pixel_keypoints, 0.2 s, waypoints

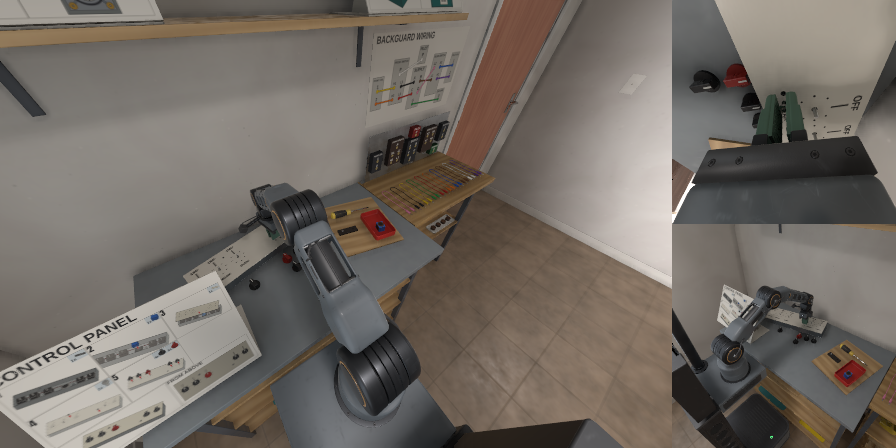R -246 40 890, -1 71 71, -75 -47 46, 9. Base. Camera 750, 0 -71 -71

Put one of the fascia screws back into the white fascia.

R431481502439516505436513499 B500500500
